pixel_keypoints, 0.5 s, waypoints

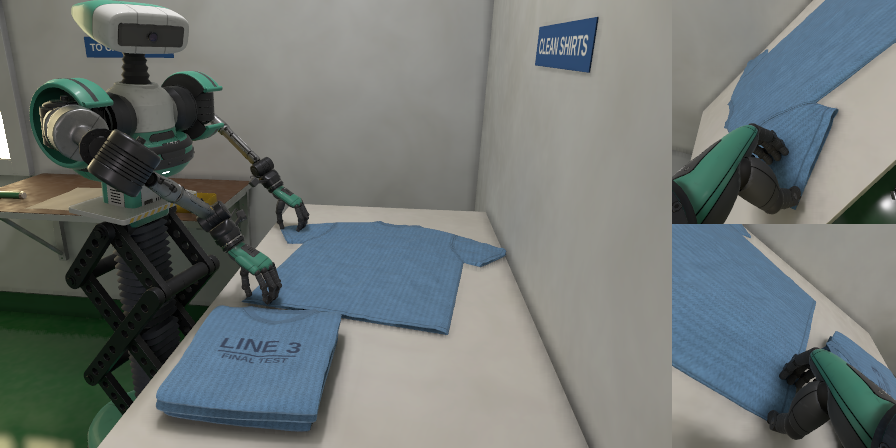R -187 172 1264, 0 95 32, 95 10 -29, 47, tips 15 16 124, 21 77 125, 4 77 125, -12 79 122, -27 80 109. L -155 9 1739, 0 95 32, -95 -10 30, 46, tips 15 -16 125, 21 -77 125, 4 -77 125, -12 -78 122, -27 -80 109. Base. Camera 589, 0 -95 -32

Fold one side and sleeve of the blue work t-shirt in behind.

R423537500417602498435606502t500507500i500492500m500492500r500490500l500490500 L454453500448503498462505501t500493500i500509500m500509500r500510500l500510500
